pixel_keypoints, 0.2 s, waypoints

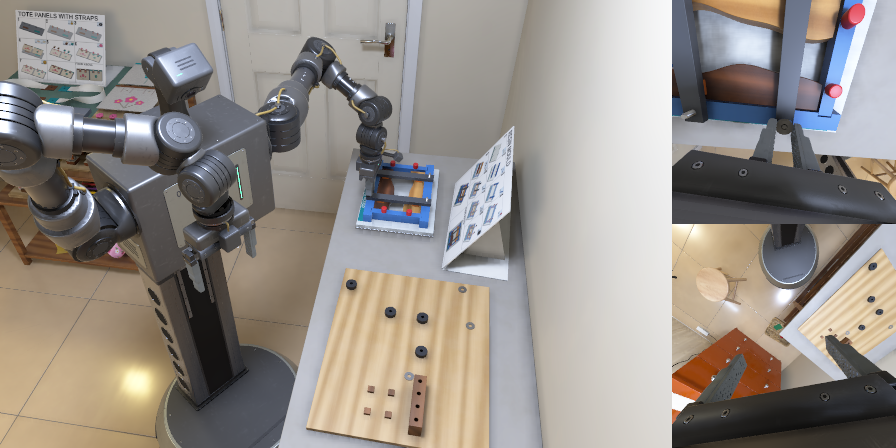R -205 80 1084, 1 74 67, 70 -49 52, 110. L 112 -113 1895, 2 74 67, -30 65 -70, 22. Base. Camera 1282, -1 -74 -67

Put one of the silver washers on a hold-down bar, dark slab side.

R380491500 L534403501532452502535443499 B500500500
